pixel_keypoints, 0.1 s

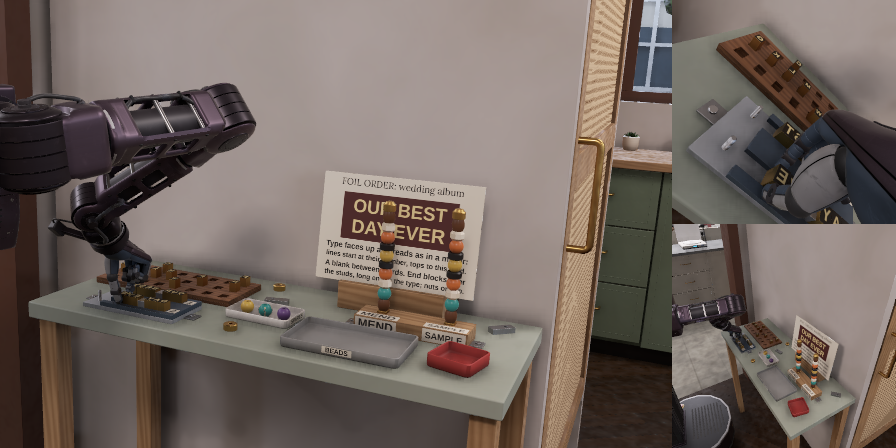R -375 125 1379, -5 98 22, 38 -18 91, 6, tips 13 26 104, 13 52 105, 6 38 53, -8 36 47, -19 35 42. Base. Camera 462, 5 -98 -21

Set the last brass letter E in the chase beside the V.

R288507500285607502292602498t500501500i500500501m500500500r500500501l501499501 B500500500
